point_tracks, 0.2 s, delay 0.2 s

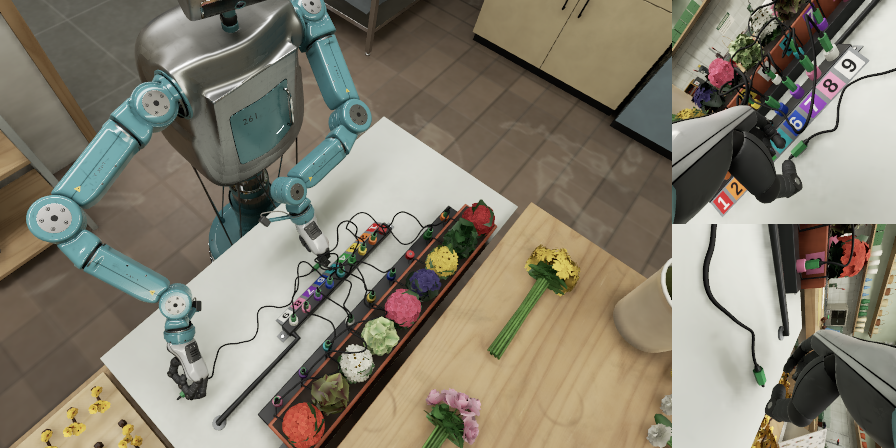R -356 381 978, -48 79 37, 74 60 -30, 12, tips 18 28 106, 18 66 108, 6 44 74. L -57 85 1169, -2 46 89, -69 -65 32, 11, tips 17 -28 107, 18 -66 108, 6 -44 75. Base. Camera 1945, 5 -50 -87
0: (199.0, 353.7, 0.933)
1: (175.7, 384.1, 0.983)
2: (184.4, 394.0, 0.973)
3: (0.018, 0.028, 0.106)
4: (0.018, 0.066, 0.108)
5: (0.006, 0.044, 0.074)
10: (313.1, 235.2, 1.063)
11: (310.4, 250.2, 1.174)
12: (318.2, 257.9, 1.164)
13: (0.017, -0.028, 0.107)
14: (0.018, -0.066, 0.108)
15: (0.006, -0.044, 0.075)
base: (0.000, 0.000, 0.000)

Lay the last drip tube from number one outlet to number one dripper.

4: (0.018, 0.066, 0.107)
10: (317.9, 240.2, 1.058)
11: (314.7, 255.2, 1.169)
12: (322.5, 262.9, 1.159)
14: (0.017, -0.066, 0.108)
15: (0.006, -0.043, 0.075)
